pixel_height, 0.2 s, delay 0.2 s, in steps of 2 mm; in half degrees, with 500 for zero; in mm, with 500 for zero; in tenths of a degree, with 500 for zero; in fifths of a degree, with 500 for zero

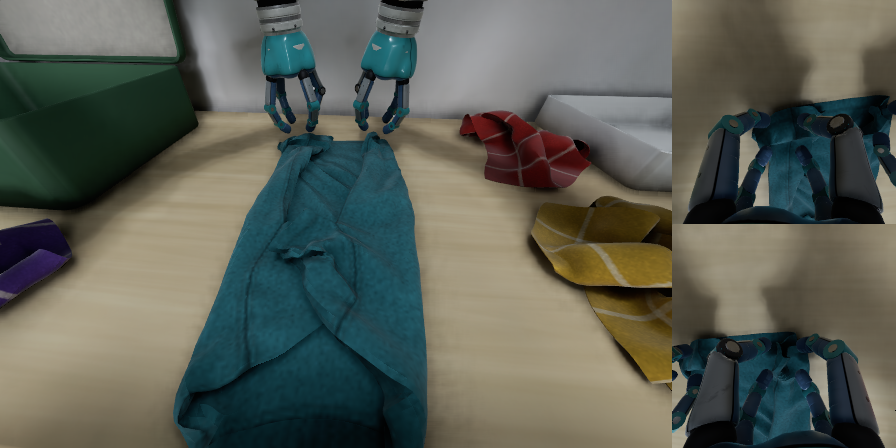R 72 150 447, -9 99 13, 63 16 -76, 42, tips 0 -28 123, 27 0 123, 0 28 123, -27 0 123. L -65 151 447, 9 99 5, 76 -10 64, 44, tips 0 29 123, 29 0 123, 0 -28 123, -28 0 123. Base. Head 5 42. Camera 1000, 0 67 74, 100 0 0

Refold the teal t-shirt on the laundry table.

R376119425500500500501t500500500i500500500m500500500r500500500 L299120424500500500501t500500500i500500499m500500500r500500500 B500500500 E500499
